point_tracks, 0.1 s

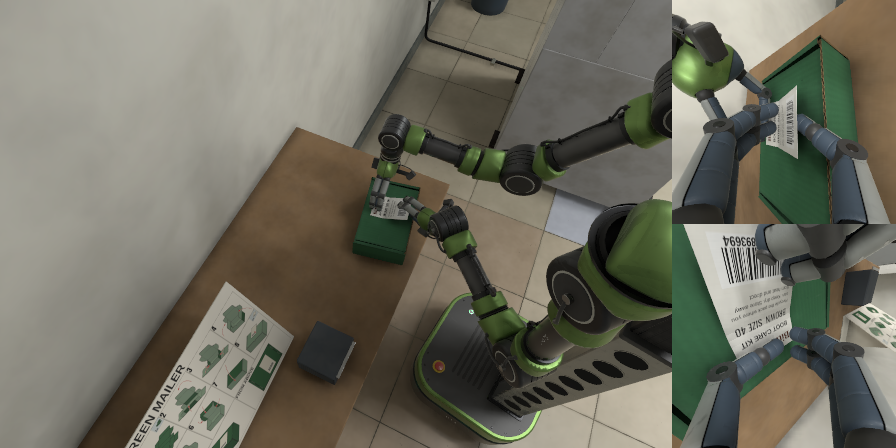R 124 -60 1340, -24 92 32, -27 26 -93, 6, tips 0 -9 143, 12 15 146, -12 14 146. L 208 -48 1314, -47 -40 79, 52 59 61, 17, tips 0 19 146, 12 -14 146, -12 -15 147. Base. Camera 2043, -1 -48 -88
0: (387.2, 164.7, 1.301)
1: (377.0, 202.0, 1.352)
2: (375.4, 203.9, 1.328)
3: (0.000, -0.009, 0.143)
4: (0.012, 0.015, 0.146)
5: (-0.012, 0.014, 0.146)
10: (431.9, 223.0, 1.220)
11: (408.3, 210.6, 1.326)
12: (403.0, 202.9, 1.303)
13: (0.000, 0.019, 0.146)
14: (0.012, -0.014, 0.146)
15: (-0.012, -0.015, 0.147)
base: (0.000, 0.000, 0.000)

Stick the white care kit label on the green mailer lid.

0: (386.8, 166.3, 1.306)
1: (377.4, 202.6, 1.368)
2: (374.3, 206.2, 1.321)
3: (0.000, -0.033, 0.150)
5: (-0.012, 0.014, 0.147)
10: (441.4, 225.0, 1.214)
11: (417.3, 212.7, 1.320)
12: (411.7, 204.4, 1.296)
13: (0.000, 0.021, 0.146)
14: (0.012, -0.016, 0.147)
15: (-0.012, -0.016, 0.147)
